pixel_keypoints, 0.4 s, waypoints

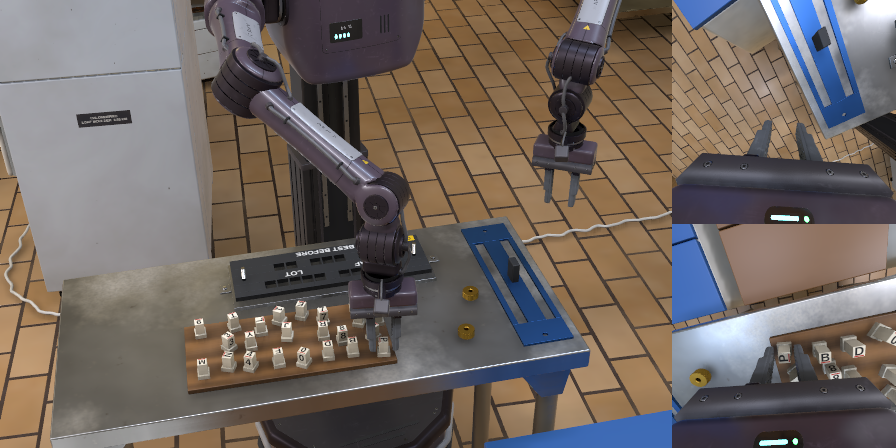R 82 203 1641, 5 83 55, -100 6 -1, 28. L 432 -51 1846, 4 83 55, -92 -18 34, 34. Base. Camera 1118, -4 -83 -55

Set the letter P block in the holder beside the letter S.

R545592500553673500541675500 L727378500707456500735463500 B500500500
